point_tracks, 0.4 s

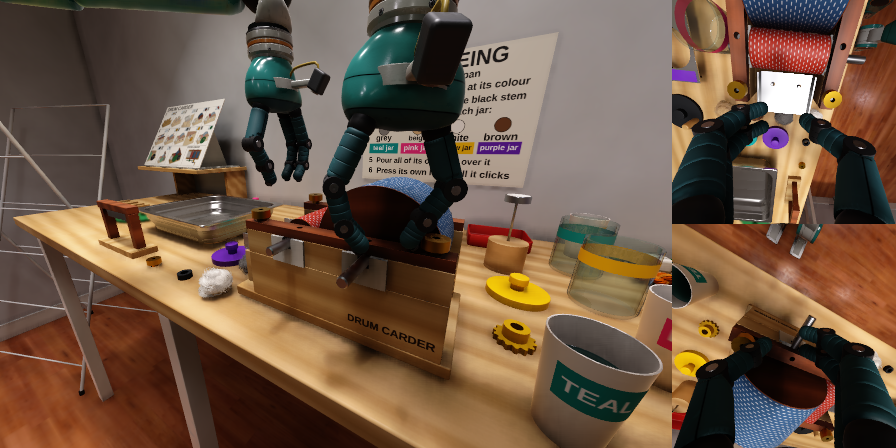R 45 8 215, -4 95 30, -100 -3 -4, 29, tips 0 -22 145, 12 25 147, -12 25 147. L -84 -79 370, 2 95 31, -46 29 -84, 34, tips 0 26 145, 12 -25 146, -12 -25 146. Base. Head 30 17. Camera 1082, 0 -96 -30
0: (402.7, 79.7, 0.179)
1: (412.9, 232.3, 0.216)
2: (358.1, 230.6, 0.214)
3: (0.000, -0.022, 0.145)
4: (0.012, 0.025, 0.147)
5: (-0.012, 0.025, 0.147)
10: (272.8, 83.7, 0.333)
11: (268.7, 173.8, 0.347)
12: (291.2, 170.1, 0.393)
13: (0.000, 0.026, 0.145)
14: (0.012, -0.025, 0.146)
15: (-0.012, -0.025, 0.146)
base: (0.000, 0.000, 0.000)
head: (0.520, 0.300)

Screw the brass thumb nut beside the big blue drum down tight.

0: (450.5, 68.0, 0.153)
1: (454.7, 243.5, 0.190)
2: (388.5, 241.5, 0.188)
3: (0.000, -0.026, 0.145)
5: (-0.012, 0.024, 0.147)
10: (272.6, 83.7, 0.333)
11: (268.5, 173.7, 0.347)
12: (291.1, 170.0, 0.393)
13: (0.000, 0.025, 0.145)
